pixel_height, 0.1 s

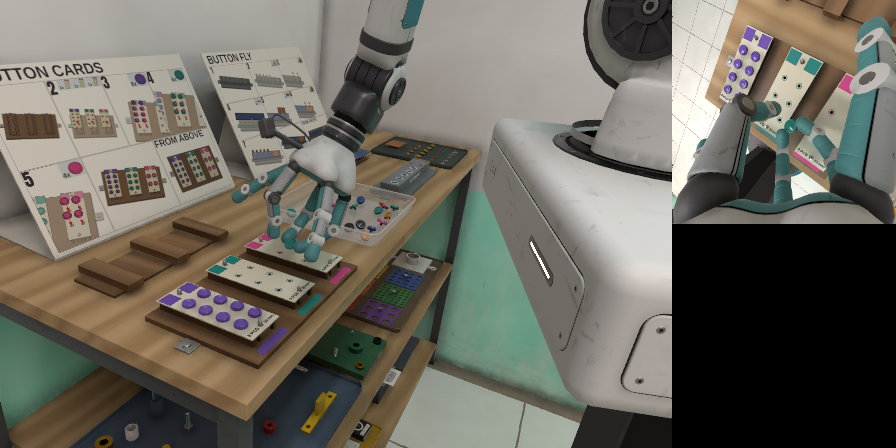R -47 310 639, -44 84 -31, 69 53 49, 29, tips 0 -19 145, 103 -34 137, 15 18 147, -16 19 147, -104 -34 136. Base. Camera 393, 3 41 91, 100 -8 0

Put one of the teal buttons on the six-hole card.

R275250077498509503497t500500500i500500500m497499499r503499499l500500500
